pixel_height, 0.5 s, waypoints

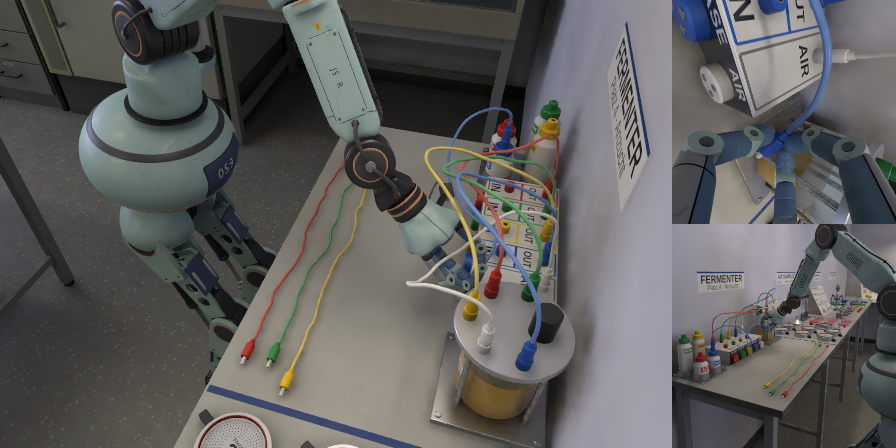R 206 647 552, 65 70 -31, 29 -60 -75, 7, tips 0 -18 145, 5 6 141, -6 5 143. Base. Camera 756, -1 69 72, 100 1 0

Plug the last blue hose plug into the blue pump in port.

R485256130528497467498t500521489i483487487m520487484
